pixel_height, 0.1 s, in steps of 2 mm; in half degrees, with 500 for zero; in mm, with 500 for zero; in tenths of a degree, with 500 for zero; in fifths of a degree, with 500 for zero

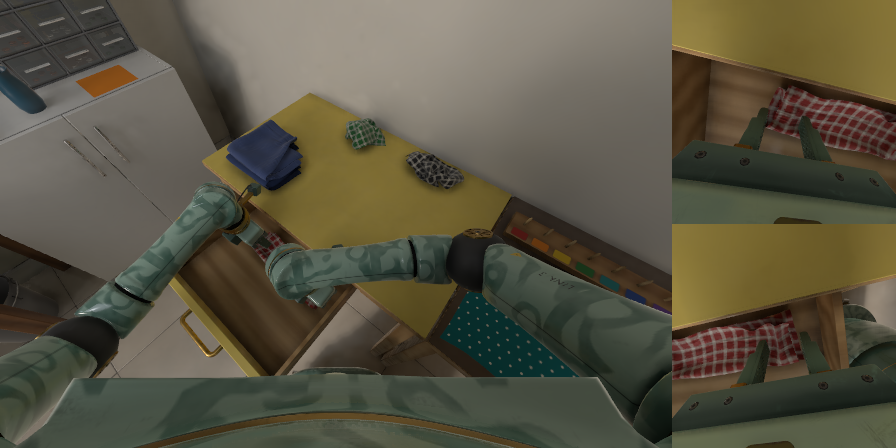R -42 600 192, 14 97 17, 76 0 -64, 44. L -208 600 329, 14 97 17, 77 0 -64, 44. Base. Head 0 58. Camera 1304, 0 85 53, 100 0 0

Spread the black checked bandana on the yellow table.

R317287353500499500500 L258237353500500500500
